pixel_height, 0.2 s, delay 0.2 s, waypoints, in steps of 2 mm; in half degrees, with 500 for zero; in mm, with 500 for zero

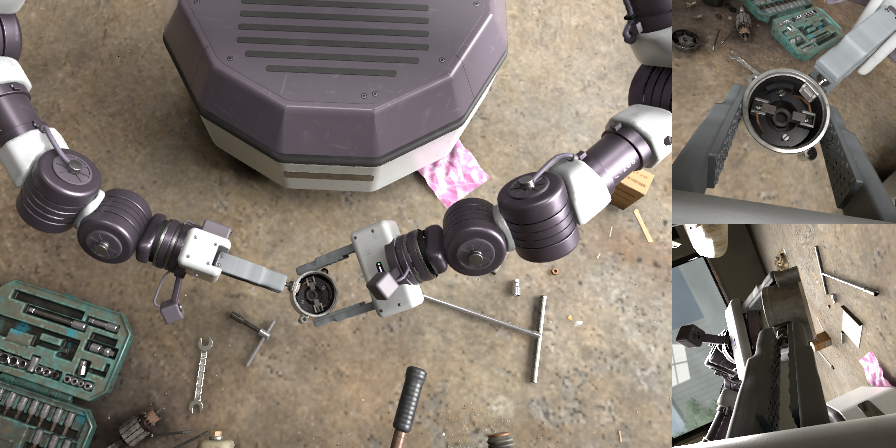R -62 735 149, 92 26 -28, -23 96 13, 9. L -32 750 139, -86 46 -22, -33 -16 93, 59. Camera 943, 0 95 30, 100 0 0

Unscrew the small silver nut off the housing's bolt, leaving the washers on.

R287284104408473528491 L310296097500500500491
